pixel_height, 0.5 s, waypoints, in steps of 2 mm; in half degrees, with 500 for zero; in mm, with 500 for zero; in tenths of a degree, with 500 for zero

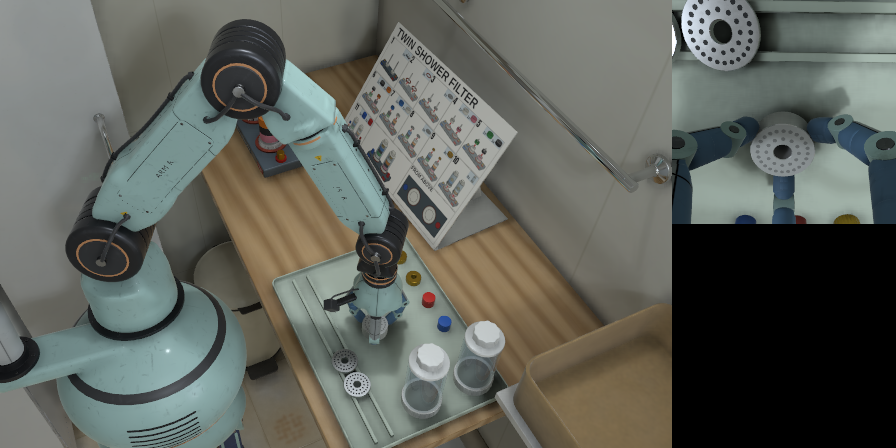R 80 1070 701, 0 100 0, 9 0 100, 42, tips 0 -30 146, 24 14 146, -26 15 146. Base. Camera 1950, 1 75 66, 100 -1 0

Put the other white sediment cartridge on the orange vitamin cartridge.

R334229475500500500485t500512495i486491494m515492494 B500500500
